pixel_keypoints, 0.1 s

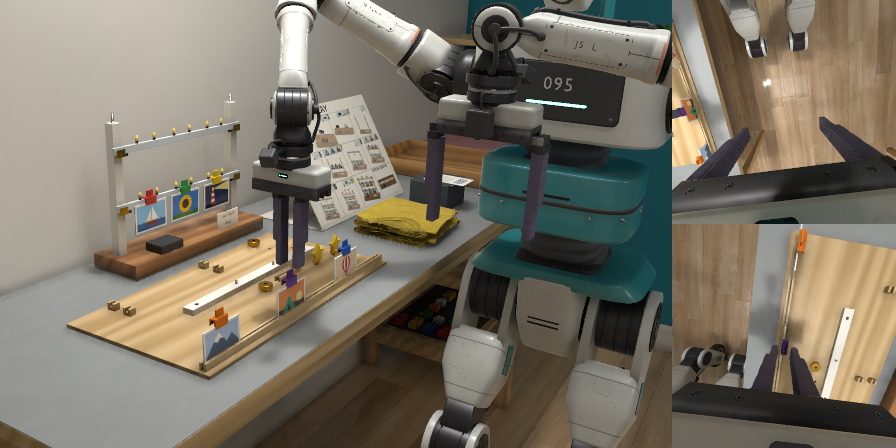R -79 59 1274, -3 95 31, -86 -19 47, 23. L 198 -5 1024, -3 95 31, 85 19 -49, 128. Base. Camera 574, 3 -95 -31

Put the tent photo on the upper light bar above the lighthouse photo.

R455462503464565503443557503 L650366500
